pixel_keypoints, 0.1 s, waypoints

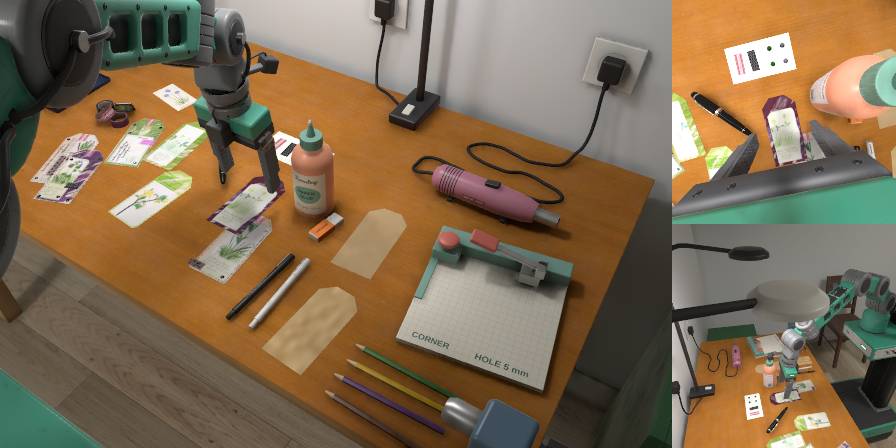R -142 -84 999, 8 62 78, 84 38 -40, 87. Camera 1467, -2 -70 -72

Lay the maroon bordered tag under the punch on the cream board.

R398348507389413507439447507
